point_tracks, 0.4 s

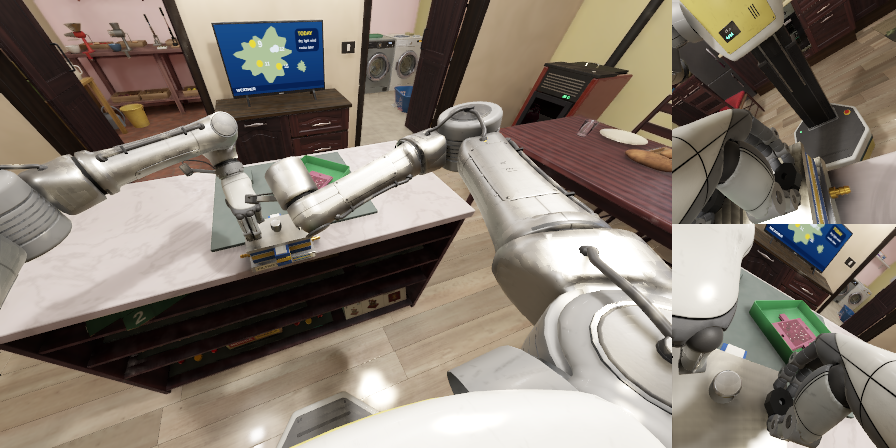R -101 -14 635, 0 69 73, -1 -72 69, 28, tips 15 28 134, 26 72 135, 7 72 135, -11 47 60. L -233 17 606, 1 70 72, -57 -59 57, 28, tips 15 -29 134, 26 -73 135, 7 -74 135, -11 -47 60. Base. Head -19 46. Camera 562, 0 -69 -72
0: (293.8, 183.6, 0.548)
1: (298.5, 224.4, 0.618)
2: (300.1, 212.3, 0.652)
3: (0.015, 0.028, 0.134)
4: (0.026, 0.072, 0.135)
5: (0.007, 0.072, 0.135)
6: (-0.011, 0.047, 0.060)
10: (234.4, 194.3, 0.520)
11: (245.9, 224.1, 0.620)
12: (252.2, 234.7, 0.593)
13: (0.015, -0.029, 0.134)
14: (0.026, -0.073, 0.135)
15: (0.007, -0.074, 0.135)
16: (-0.011, -0.047, 0.060)
base: (0.000, 0.000, 0.000)
head: (-0.325, 0.798)

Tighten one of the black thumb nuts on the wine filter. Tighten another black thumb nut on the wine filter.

0: (294.0, 183.7, 0.549)
1: (299.2, 225.0, 0.618)
2: (299.9, 212.1, 0.653)
3: (0.015, 0.026, 0.134)
4: (0.026, 0.075, 0.136)
5: (0.007, 0.073, 0.135)
10: (234.8, 194.2, 0.520)
11: (245.5, 223.7, 0.621)
12: (253.2, 234.6, 0.593)
13: (0.015, -0.028, 0.134)
14: (0.026, -0.075, 0.136)
15: (0.007, -0.075, 0.135)
head: (-0.324, 0.798)
